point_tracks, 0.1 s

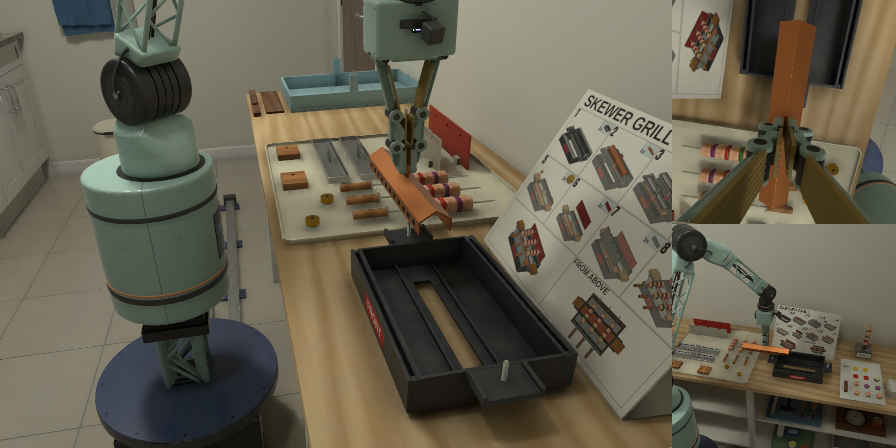R 112 -107 882, 3 89 45, -98 12 -16, 3. Base. Camera 482, -3 -89 -45
0: (406.4, 81.9, 0.827)
1: (411.3, 156.2, 0.884)
2: (397.5, 157.6, 0.880)
base: (0.000, 0.000, 0.000)

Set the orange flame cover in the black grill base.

0: (406.3, 81.3, 0.827)
1: (410.3, 155.8, 0.883)
2: (398.4, 157.0, 0.880)
base: (-0.001, -0.056, 0.001)
